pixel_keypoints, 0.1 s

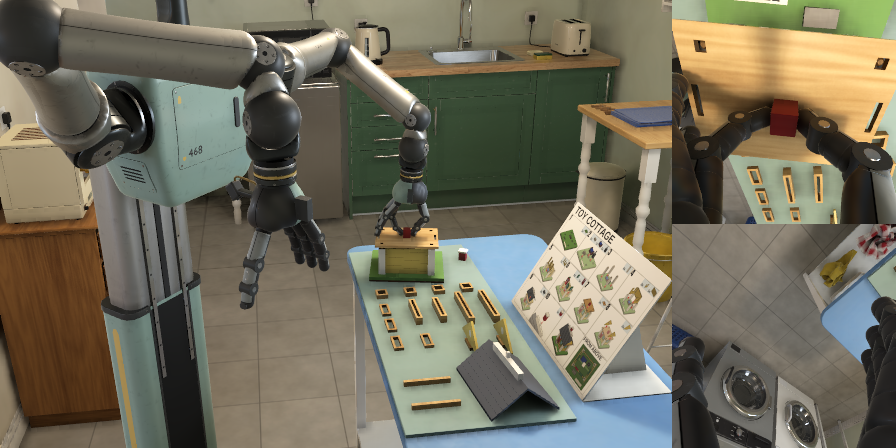R -79 76 1061, 3 92 39, 57 -33 75, 126, tips 0 -75 145, 23 74 147, 0 74 147, -23 74 147. L 192 17 1980, -3 92 39, 99 7 -8, 14, tips 0 17 144, 23 -79 145, 0 -15 146, -23 -79 145. Base. Camera 1722, -3 -92 -39

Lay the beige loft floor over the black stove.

R440462500412607500475549500 L573448501574510501566509501t500484493i500500500m500523489r500500500 B500500500
